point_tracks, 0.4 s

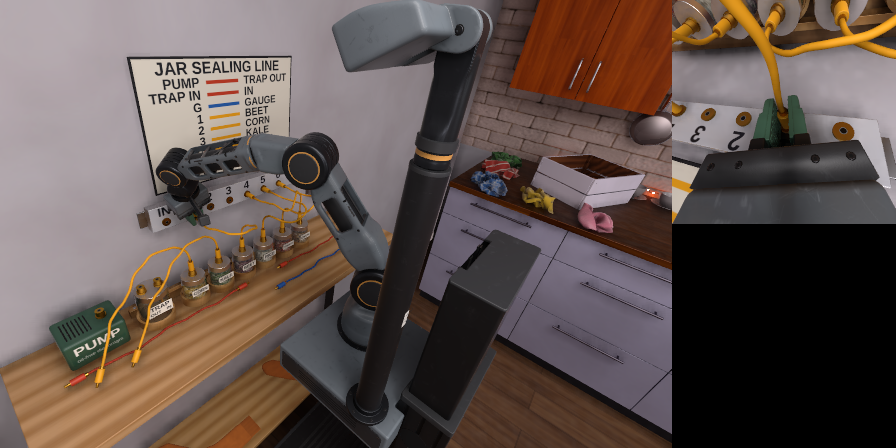R -396 -20 932, -12 59 80, -65 56 -52, 13. Base. Camera 757, 10 -84 -53
0: (182.9, 186.5, 0.836)
1: (198.4, 212.5, 0.941)
2: (188.0, 219.1, 0.923)
base: (0.000, 0.000, 0.000)

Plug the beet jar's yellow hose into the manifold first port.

0: (182.9, 186.6, 0.836)
1: (200.6, 211.1, 0.944)
2: (185.6, 220.6, 0.919)
